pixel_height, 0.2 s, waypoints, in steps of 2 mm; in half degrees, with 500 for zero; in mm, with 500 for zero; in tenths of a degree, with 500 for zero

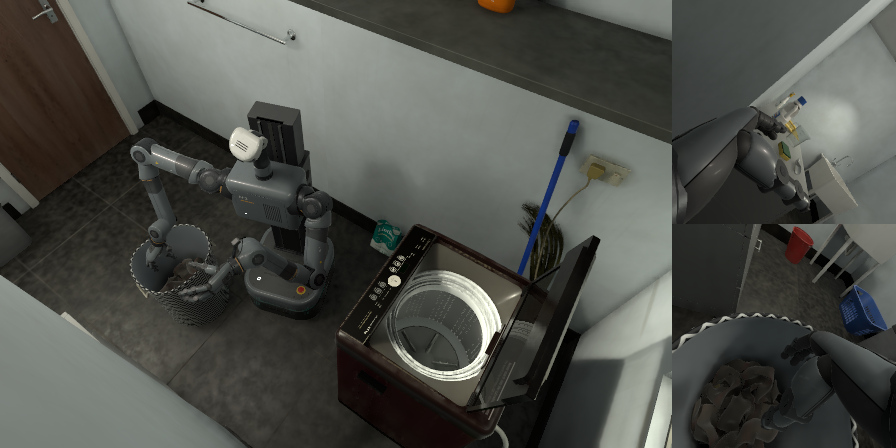R -830 1725 960, 21 97 9, -86 23 -46, 83, tips 16 -3 123, 28 96 125, 6 97 124, -17 97 121. L -485 1198 603, -100 1 3, 3 0 100, 93, tips 17 8 123, 29 -101 125, 6 -102 125, -17 -101 121. Base. Camera 2237, -1 83 56, 100 1 0

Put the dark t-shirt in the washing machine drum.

R165263246500500500501t500500500i500500500m500500500r500500500 L190281510500500500499t500500500i500500500m500501500r500500500 B500500500
